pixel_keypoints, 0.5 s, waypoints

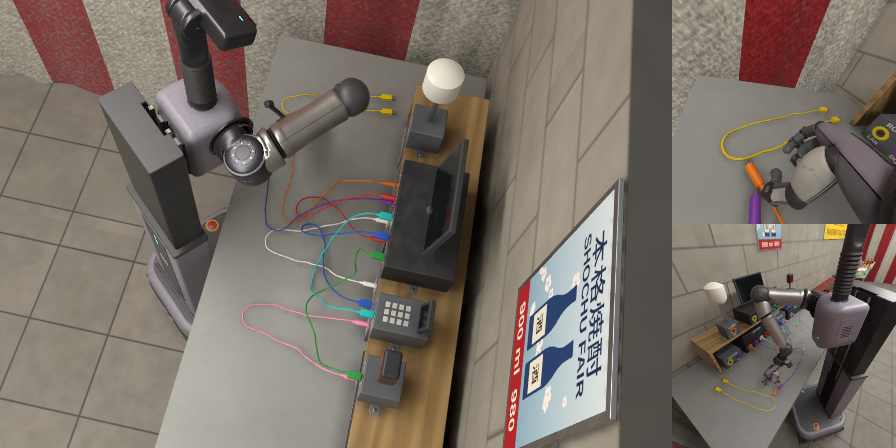R -114 -314 2089, -32 -1 95, 83 -48 28, 15, tips 14 20 90, 14 59 91, 5 37 62, -8 33 56. Base. Camera 1816, 7 -42 -91

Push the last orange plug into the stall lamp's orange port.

R457345522450349524459349521t500503501i500496501m500500500r500500500 B500500500
